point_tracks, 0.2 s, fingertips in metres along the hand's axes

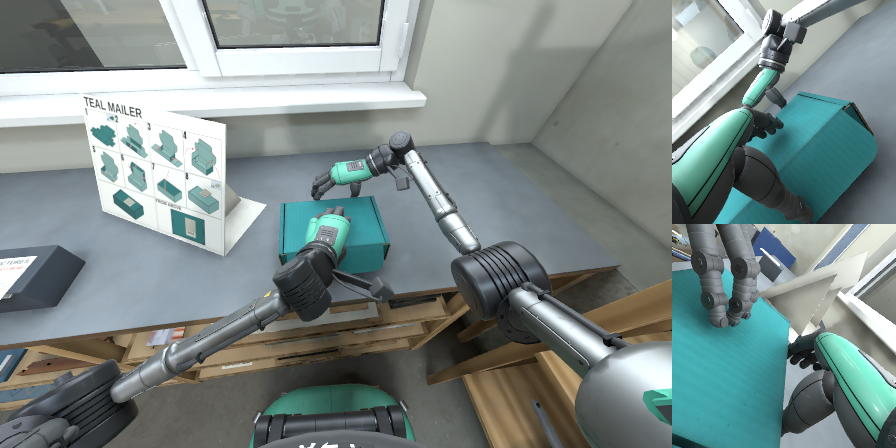R -8 -60 614, -35 61 71, -93 -14 -34, 79, tips 15 -1 124, 21 93 125, 4 94 125, -12 95 122, -28 94 107. L 9 42 498, 7 29 96, -21 94 -27, 96, tips 15 15 122, 21 -106 124, 4 -106 126, -13 -107 121, -28 -103 103. Base. Head -4 40. Camera 1257, 1 -65 -76
0: (349.8, 166.5, 0.529)
1: (348.7, 204.2, 0.631)
2: (314.8, 197.8, 0.597)
3 thumb: (0.015, -0.001, 0.124)
4 index: (0.021, 0.093, 0.125)
5 middle: (0.004, 0.094, 0.125)
6 ring: (-0.012, 0.095, 0.122)
7 little: (-0.028, 0.094, 0.107)
10: (334.8, 227.5, 0.384)
11: (333.3, 267.9, 0.483)
12: (344.0, 217.6, 0.514)
13 thumb: (0.015, 0.015, 0.122)
14 index: (0.021, -0.106, 0.124)
15 middle: (0.004, -0.106, 0.126)
16 ring: (-0.013, -0.107, 0.121)
17 little: (-0.028, -0.103, 0.103)
base: (0.000, 0.000, 0.000)
head: (-0.061, 0.707)

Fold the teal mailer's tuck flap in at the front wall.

0: (349.7, 166.6, 0.529)
1: (348.7, 204.2, 0.632)
2: (314.8, 197.8, 0.597)
7 little: (-0.028, 0.095, 0.107)
10: (331.6, 237.4, 0.388)
11: (332.6, 269.1, 0.496)
12: (342.4, 219.7, 0.514)
13 thumb: (0.015, 0.011, 0.123)
16 ring: (-0.013, -0.107, 0.122)
17 little: (-0.028, -0.105, 0.102)
